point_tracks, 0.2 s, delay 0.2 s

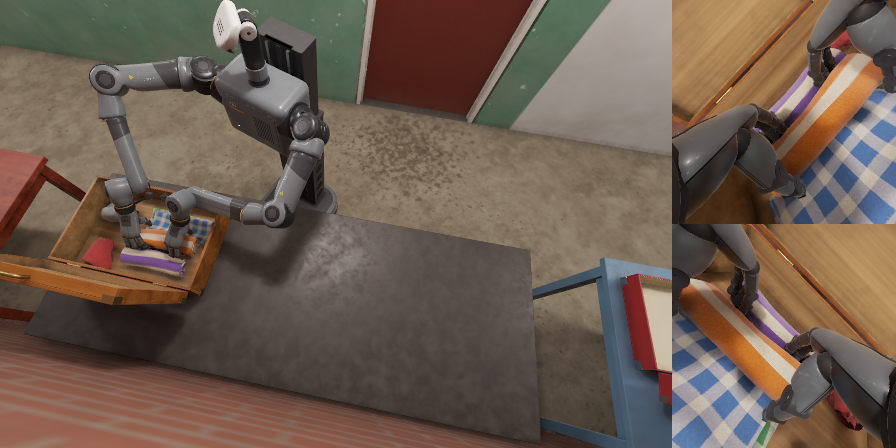R -749 44 1248, -2 35 94, 0 94 -35, 77, tips 16 0 124, 28 94 125, 6 93 125, -17 94 121. L -601 73 1237, -1 34 94, 44 -84 31, 77, tips 17 0 124, 28 -93 125, 6 -93 125, -17 -93 121. Base. Camera 1999, 3 -39 -92
0: (127.7, 223.7, 1.135)
1: (148.4, 222.7, 1.265)
2: (143.4, 246.0, 1.231)
3: (0.016, 0.000, 0.124)
4: (0.028, 0.094, 0.125)
5: (0.006, 0.093, 0.125)
6: (-0.017, 0.094, 0.121)
10: (167.2, 232.0, 1.124)
11: (189.3, 231.2, 1.252)
12: (174.7, 252.4, 1.222)
13: (0.017, 0.000, 0.124)
14: (0.028, -0.093, 0.125)
15: (0.006, -0.093, 0.125)
16: (-0.017, -0.093, 0.121)
base: (0.000, 0.000, 0.000)

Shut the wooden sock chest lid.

0: (126.8, 223.9, 1.131)
1: (147.7, 222.8, 1.261)
2: (142.6, 246.4, 1.227)
3: (0.017, -0.001, 0.123)
4: (0.028, 0.094, 0.124)
5: (0.006, 0.094, 0.125)
10: (166.6, 232.3, 1.121)
11: (188.9, 231.3, 1.249)
12: (174.1, 252.8, 1.219)
13: (0.017, 0.001, 0.124)
14: (0.028, -0.094, 0.125)
15: (0.006, -0.094, 0.125)
16: (-0.017, -0.094, 0.121)
